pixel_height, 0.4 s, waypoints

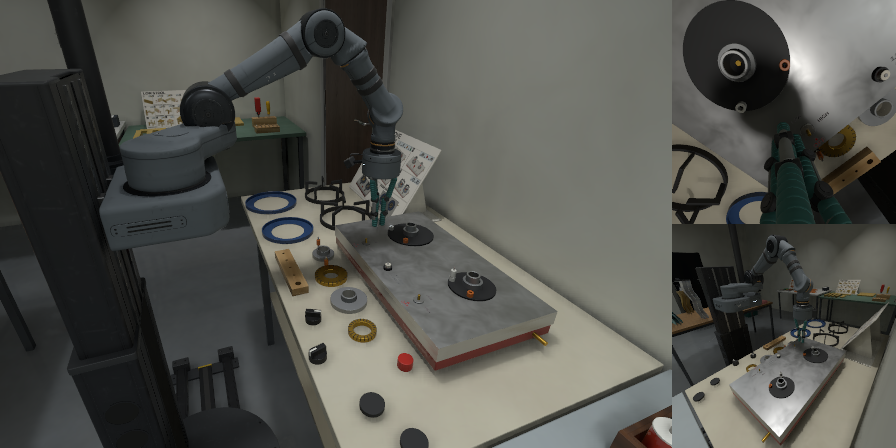R 120 458 933, -1 100 -1, 35 -1 -94, 10. Base. Camera 588, 0 45 89, 100 -1 0

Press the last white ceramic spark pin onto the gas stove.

R391215125501500500490 B500500500
